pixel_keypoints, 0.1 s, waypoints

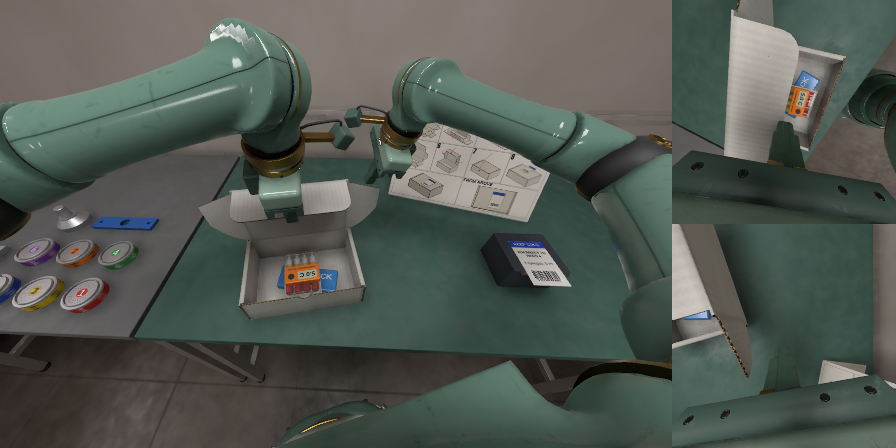R 78 -104 506, -24 42 87, -9 -91 42, 0. L -75 -16 378, -3 52 85, 16 85 -51, 0. Base. Head -16 48. Camera 503, 0 -67 -74

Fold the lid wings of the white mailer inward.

R558368502534437498533422504 L445415587456497561456479566 B500500500 E501500
